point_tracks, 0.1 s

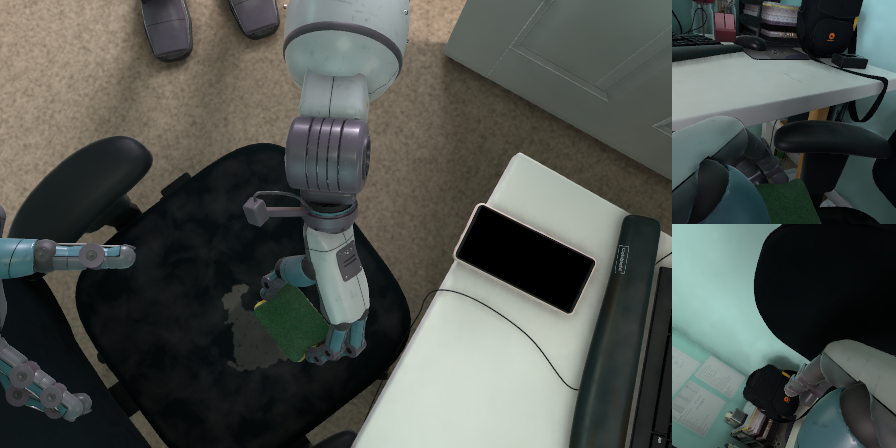R -224 97 692, 95 31 2, -31 95 -4, 119, tips 21 -14 152, 30 130 154, 6 130 155. L -51 124 972, -47 46 75, -64 -76 6, 77, tips 22 -9 153, 30 -106 154, 6 -108 155. Camera 1678, 0 -7 -100
0: (-35.1, 287.6, 0.690)
1: (114.9, 256.3, 0.695)
2: (65.8, 401.0, 0.690)
3: (0.021, -0.014, 0.152)
4: (0.030, 0.130, 0.154)
5: (0.006, 0.130, 0.155)
10: (339.7, 282.0, 0.882)
11: (271.1, 290.4, 0.975)
12: (319.3, 348.4, 0.969)
13: (0.022, -0.009, 0.153)
14: (0.030, -0.106, 0.154)
15: (0.006, -0.108, 0.155)

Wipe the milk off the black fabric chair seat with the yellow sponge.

0: (-35.1, 287.7, 0.690)
1: (114.9, 256.3, 0.695)
2: (65.9, 401.0, 0.690)
10: (342.2, 288.4, 0.832)
11: (274.9, 307.3, 0.924)
12: (322.3, 355.1, 0.919)
13: (0.022, -0.014, 0.153)
14: (0.030, -0.104, 0.154)
15: (0.006, -0.105, 0.154)
